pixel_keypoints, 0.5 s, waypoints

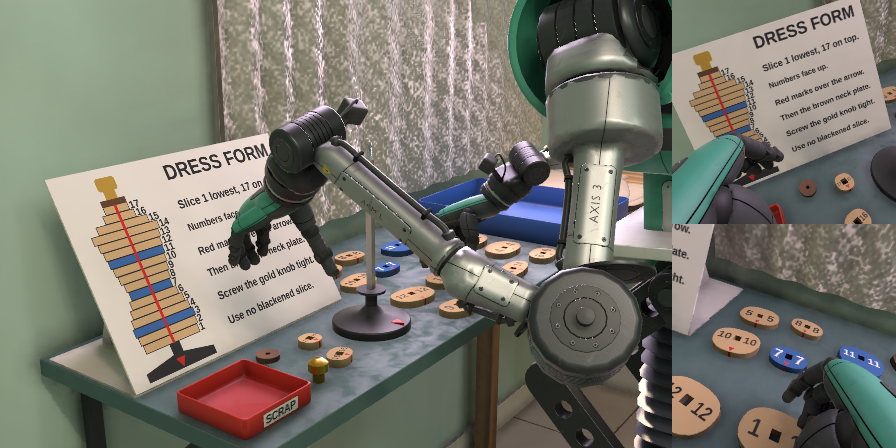R 189 70 1449, -23 97 -5, -77 -15 62, 42, tips 15 8 125, 15 86 126, 6 43 74, -10 40 66, -21 39 60. L -53 43 1046, 26 80 54, 79 15 -60, 96, tips 15 12 123, 21 -106 124, 4 -106 125, -13 -107 122, -28 -104 102. Camera 496, -2 -96 -27

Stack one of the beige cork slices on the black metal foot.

R622474504620579505595570502t500505500i500492500m500500500l500500500 L428430500
